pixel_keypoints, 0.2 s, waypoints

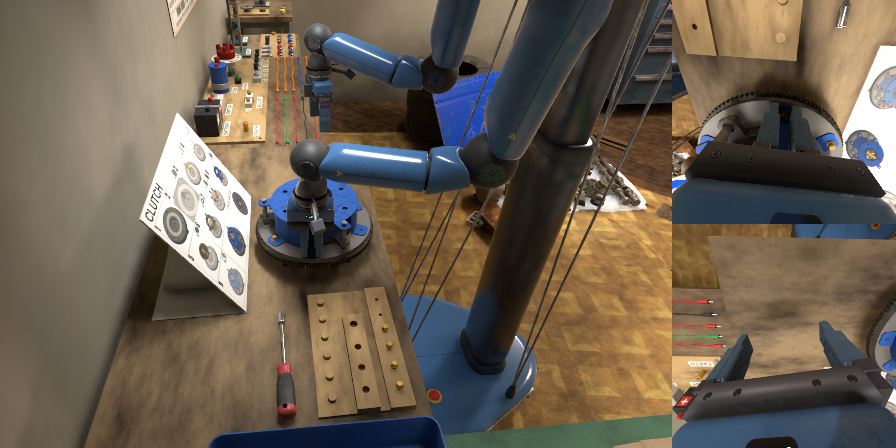R -47 -301 1296, -1 78 62, 30 60 -74, 94. L -53 54 976, -2 78 63, -100 -1 -1, 18. Base. Camera 742, 1 -78 -63

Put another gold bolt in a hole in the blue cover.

R482282500 L474465495 B500500500
